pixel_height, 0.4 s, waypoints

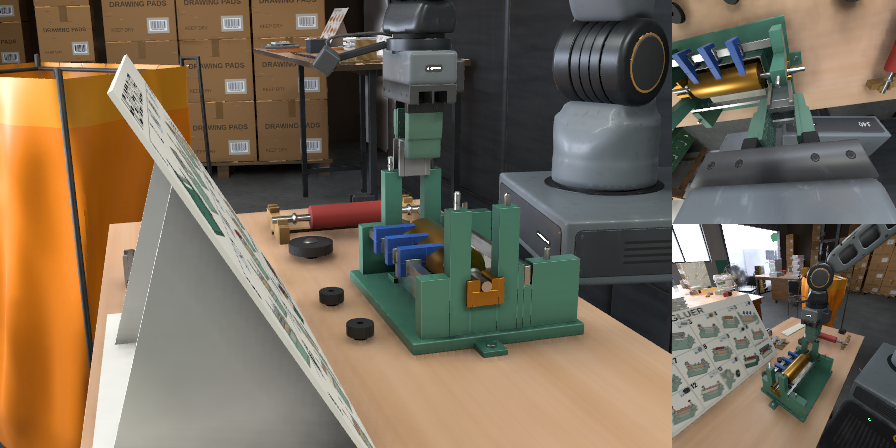R 87 142 885, -1 100 -1, -24 0 97, 25. Base. Camera 297, -1 25 97, 100 3 0

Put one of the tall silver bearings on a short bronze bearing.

R417176118500500501488 B500500500
